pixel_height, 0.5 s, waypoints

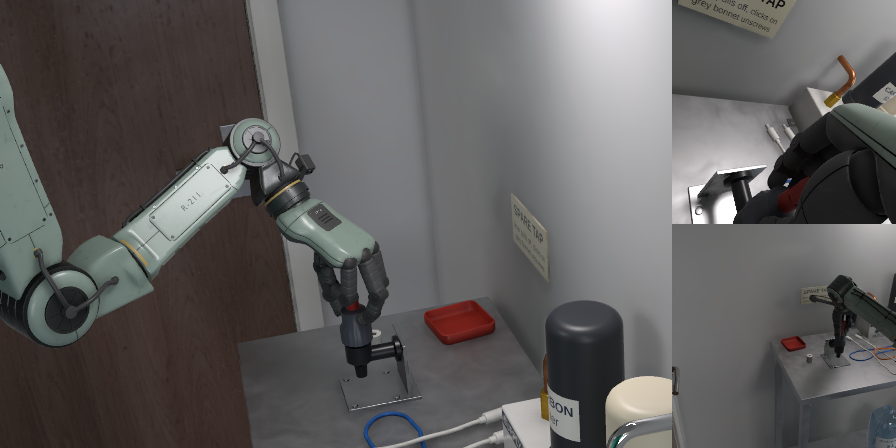R -61 683 1317, 1 100 0, 81 -1 -58, 26, tips 21 33 148, 31 77 150, 8 79 150, -14 49 74. Camera 821, -5 39 92, 99 12 0

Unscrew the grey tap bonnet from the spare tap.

R352307138500419500485t500519495i499489497m500490496r500502495
